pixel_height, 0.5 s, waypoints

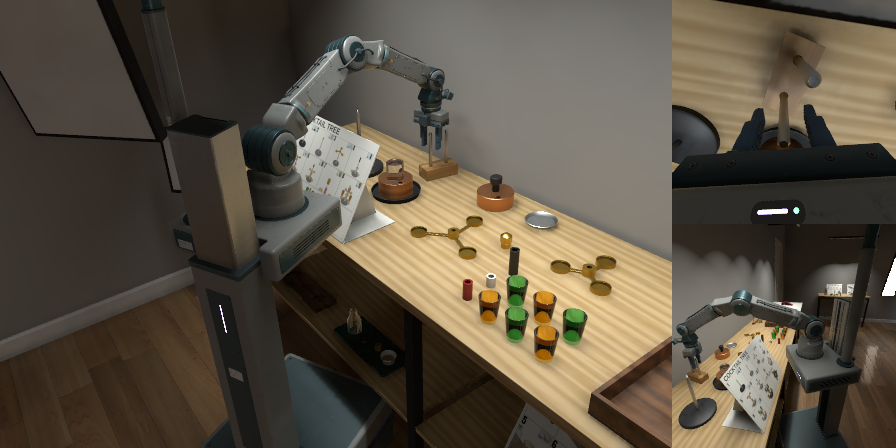R 253 802 1862, 0 100 0, 71 0 -70, 46. Base. Camera 923, -4 50 86, 100 8 0

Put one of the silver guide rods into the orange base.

R430141128500500500454 B500500500
